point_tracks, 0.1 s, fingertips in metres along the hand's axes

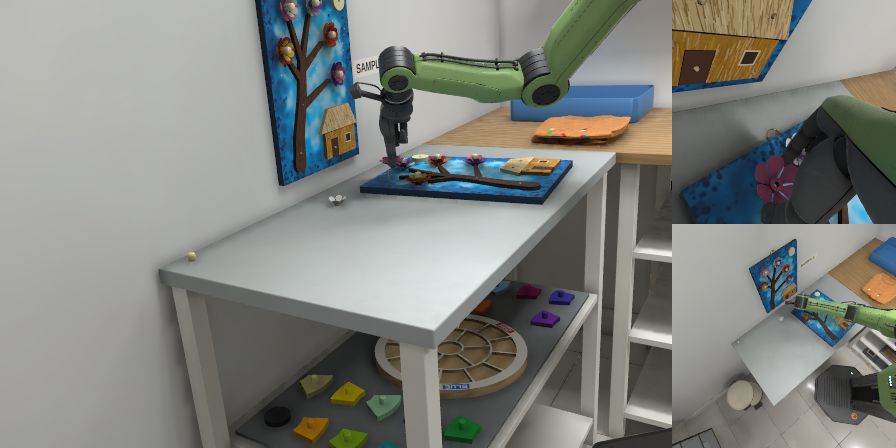R 119 -141 1374, 7 95 31, 4 -32 95, 25, tips 15 18 124, 16 73 125, 6 44 71, -10 40 64. Base. Camera 379, -10 -94 -32
0: (387.7, 100.8, 1.337)
1: (390.8, 159.5, 1.353)
2: (390.0, 154.9, 1.396)
3 thumb: (0.015, 0.018, 0.124)
4 index: (0.016, 0.073, 0.125)
5 middle: (0.006, 0.044, 0.071)
6 ring: (-0.010, 0.040, 0.064)
base: (0.000, 0.000, 0.000)

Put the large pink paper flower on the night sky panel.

0: (385.4, 103.7, 1.340)
1: (388.5, 162.0, 1.359)
2: (386.7, 157.6, 1.399)
3 thumb: (0.015, 0.021, 0.124)
4 index: (0.016, 0.071, 0.125)
